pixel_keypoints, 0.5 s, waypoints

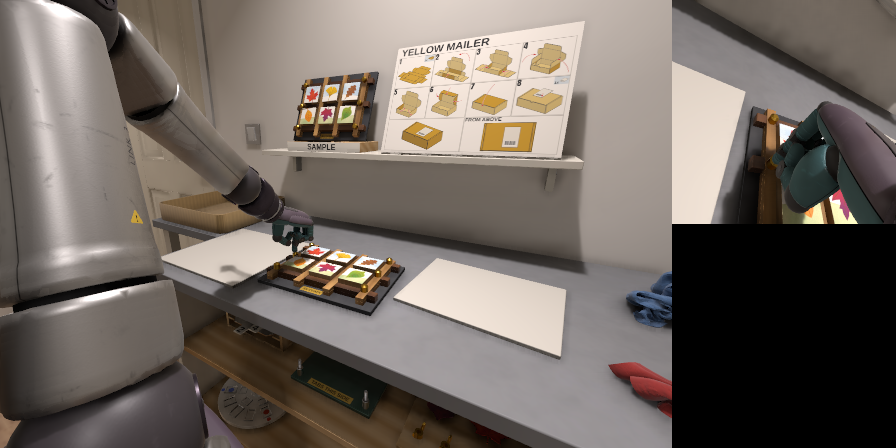R -103 60 749, 5 88 48, 71 -37 60, 0, tips 21 44 80, 18 47 124, 6 44 74, -10 40 66, -22 38 60. Base. Camera 1153, -1 -96 -30

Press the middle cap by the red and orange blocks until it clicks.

R452482505455549504461544504t500501501i499500500m500500501r500500500l500500500 B500500500
